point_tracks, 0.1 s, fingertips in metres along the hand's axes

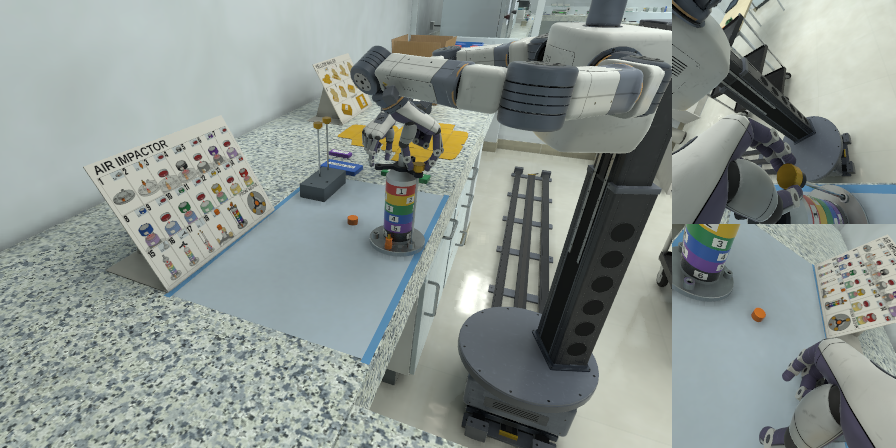R 133 -197 1265, 0 87 49, -70 35 -62, 37, tips 15 11 125, 15 82 125, 6 44 74, -10 40 66, -21 39 60. L 182 -132 911, 1 87 50, -100 4 -4, 20, tips 16 -29 124, 24 -64 125, 7 -64 125, -10 -42 56, -22 -42 51. Base. Camera 567, 0 -87 -49
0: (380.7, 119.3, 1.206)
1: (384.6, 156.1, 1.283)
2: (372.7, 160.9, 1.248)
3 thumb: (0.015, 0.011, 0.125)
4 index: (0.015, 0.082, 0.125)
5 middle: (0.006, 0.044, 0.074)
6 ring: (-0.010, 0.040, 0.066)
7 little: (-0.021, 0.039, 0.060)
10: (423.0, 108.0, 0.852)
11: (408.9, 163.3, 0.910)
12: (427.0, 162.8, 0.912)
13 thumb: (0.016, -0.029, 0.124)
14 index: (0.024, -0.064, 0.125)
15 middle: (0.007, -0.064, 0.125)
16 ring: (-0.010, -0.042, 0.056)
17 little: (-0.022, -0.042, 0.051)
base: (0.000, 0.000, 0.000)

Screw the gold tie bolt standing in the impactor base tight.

0: (380.8, 119.2, 1.206)
1: (384.7, 156.0, 1.283)
2: (372.8, 160.8, 1.248)
6 ring: (-0.010, 0.040, 0.065)
7 little: (-0.022, 0.039, 0.059)
10: (423.4, 107.4, 0.852)
11: (412.2, 162.8, 0.910)
12: (423.6, 162.5, 0.911)
13 thumb: (0.016, -0.040, 0.121)
14 index: (0.023, -0.059, 0.124)
15 middle: (0.007, -0.060, 0.124)
16 ring: (-0.010, -0.043, 0.056)
17 little: (-0.022, -0.042, 0.050)
